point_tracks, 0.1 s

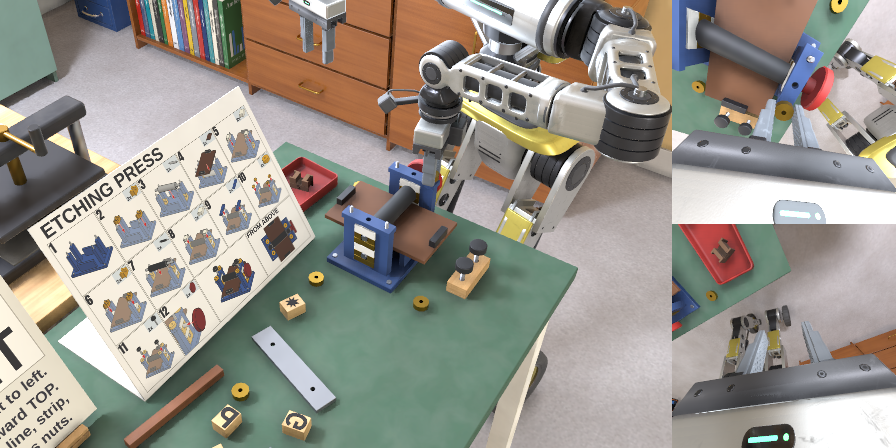R -35 -333 1419, 0 74 68, -66 -51 56, 48. L 163 -87 1258, -1 73 68, 38 -63 68, 24. Base. Camera 1761, 0 -73 -68
0: (315.8, -9.3, 1.338)
1: (328.5, 56.8, 1.400)
2: (305.7, 43.3, 1.438)
10: (437.7, 113.0, 1.176)
11: (434.4, 164.4, 1.273)
12: (426.8, 179.4, 1.243)
base: (0.000, 0.000, 0.000)

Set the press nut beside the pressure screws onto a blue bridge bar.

0: (315.7, -9.1, 1.338)
1: (328.4, 56.9, 1.400)
2: (305.6, 43.5, 1.438)
10: (437.6, 113.0, 1.176)
11: (427.4, 161.2, 1.279)
12: (434.7, 182.9, 1.236)
